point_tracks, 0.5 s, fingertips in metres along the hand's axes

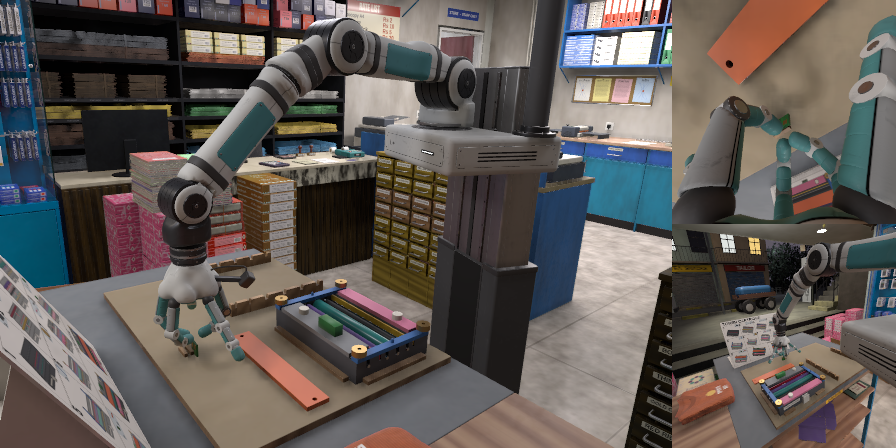R -252 205 871, -2 96 28, -82 14 -56, 13, tips 0 -17 131, 112 -37 130, 8 11 131, -8 11 131, -112 -36 130. Base. Camera 485, 2 -96 -27
0: (188.9, 275.4, 0.838)
1: (201.9, 336.0, 0.880)
2: (183.4, 341.1, 0.861)
3 thumb: (0.000, -0.017, 0.131)
4 index: (0.112, -0.037, 0.130)
5 middle: (0.008, 0.011, 0.131)
6 ring: (-0.008, 0.011, 0.131)
7 little: (-0.112, -0.036, 0.130)
base: (0.000, 0.000, 0.000)

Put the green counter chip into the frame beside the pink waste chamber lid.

0: (188.9, 275.3, 0.838)
1: (202.4, 335.8, 0.880)
2: (183.0, 341.1, 0.861)
3 thumb: (0.000, -0.016, 0.132)
4 index: (0.113, -0.037, 0.129)
5 middle: (0.009, 0.013, 0.132)
6 ring: (-0.009, 0.013, 0.132)
7 little: (-0.112, -0.037, 0.129)
